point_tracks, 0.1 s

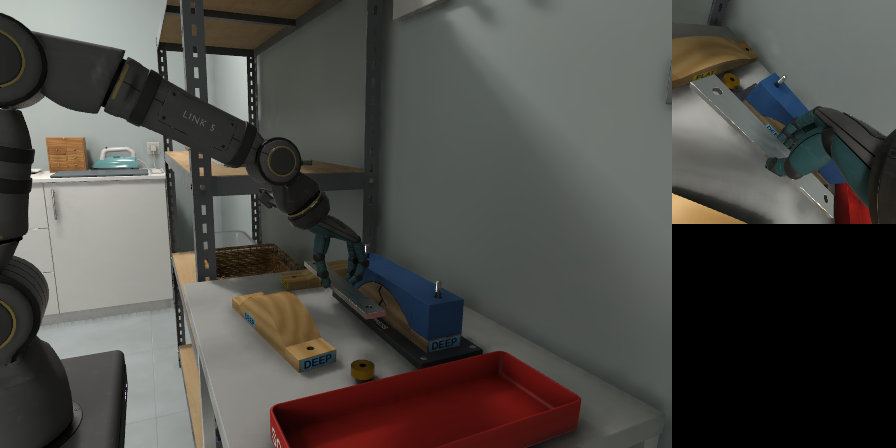R 3 88 699, -1 98 20, 92 -7 39, 25, tips 12 21 104, 17 58 105, 3 58 105. Base. Camera 1118, 1 -98 -20
0: (337.8, 203.7, 0.674)
1: (324.0, 280.1, 0.690)
2: (349.7, 276.6, 0.707)
3: (0.012, 0.021, 0.104)
4: (0.017, 0.058, 0.105)
5: (0.003, 0.058, 0.105)
base: (0.000, 0.000, 0.000)

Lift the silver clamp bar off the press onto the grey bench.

0: (333.7, 232.4, 0.683)
1: (324.3, 306.4, 0.702)
2: (341.2, 303.8, 0.714)
3: (0.015, 0.042, 0.098)
4: (0.017, 0.044, 0.101)
5: (0.004, 0.052, 0.103)
